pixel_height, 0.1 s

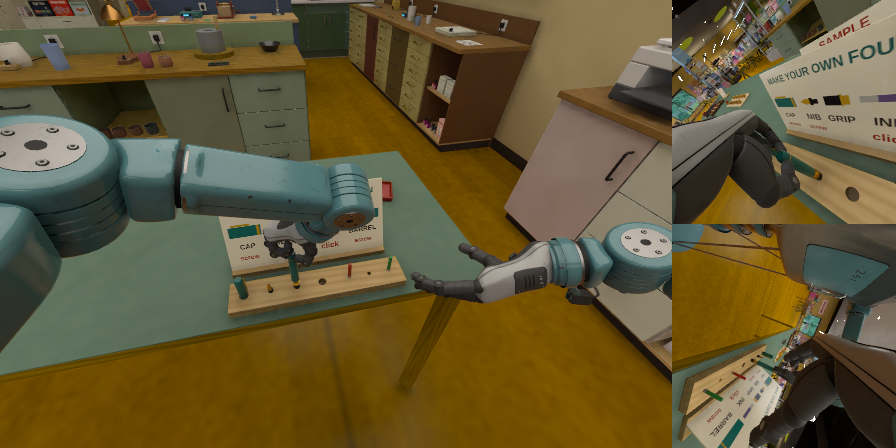R 178 361 287, -55 44 71, -79 0 -61, 96, tips 15 -12 123, 21 104 125, 4 106 126. L -86 414 339, -3 100 1, 94 3 -34, 4, tips 18 -33 106, 18 -59 108, 7 -45 63. Base. Head -6 43. Camera 521, 0 68 73, 100 0 0

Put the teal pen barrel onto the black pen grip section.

R443264160500500500499t500500500i500502499m500499500 L290261105500500499496t500498499i501506497m500500500
